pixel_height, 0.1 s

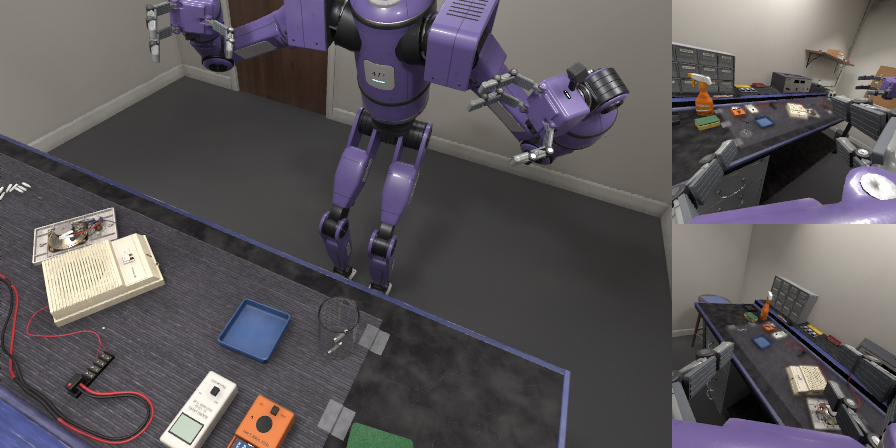R -271 341 823, 20 26 -95, -96 -16 -24, 128. L 304 384 645, -92 15 -37, -40 -42 82, 128. Camera 681, 3 70 71, 100 -5 0

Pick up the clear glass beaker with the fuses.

R192050340500500500501 L472145281507506499500
